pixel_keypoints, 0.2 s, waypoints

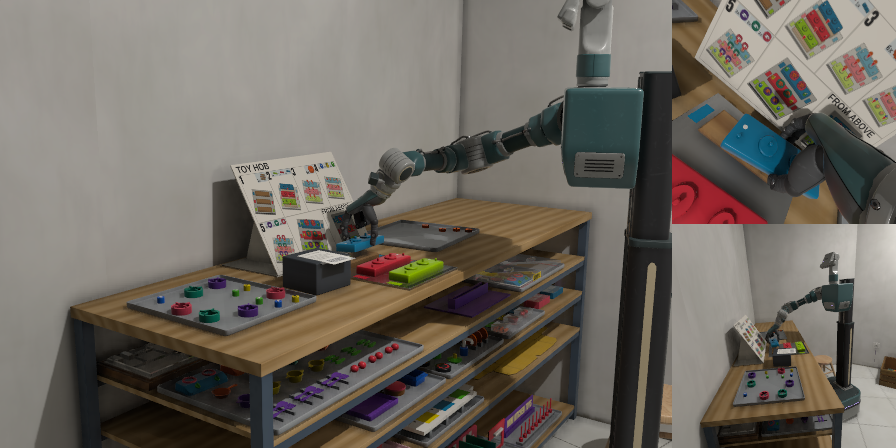R 65 43 1960, 4 99 12, -88 -2 48, 52, tips 15 13 124, 23 80 125, 6 80 125, -10 40 58, -21 40 53. Base. Camera 484, 0 -98 -20

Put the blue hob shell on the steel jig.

R519457485529527490511524488t501524496i499488499m500488497r500501498l500500500
